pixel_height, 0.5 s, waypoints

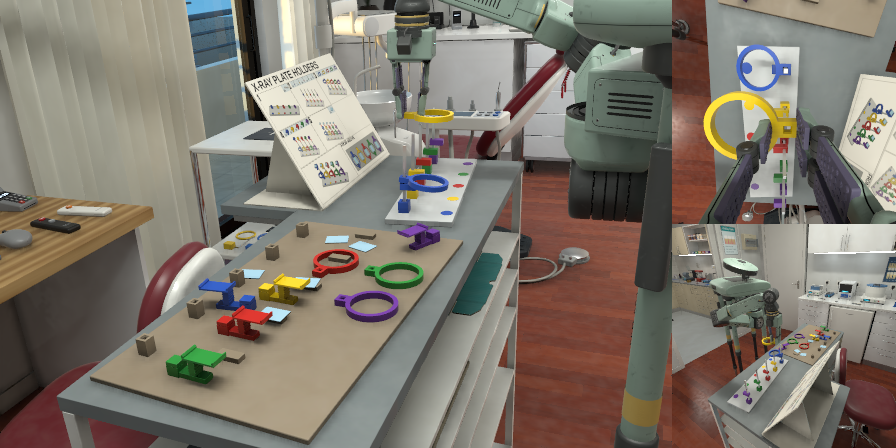R 128 262 1256, -3 100 1, -96 -3 29, 25. Base. Camera 468, -3 37 93, 100 7 0

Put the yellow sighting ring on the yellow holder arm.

R414111192501501499492 B500500500
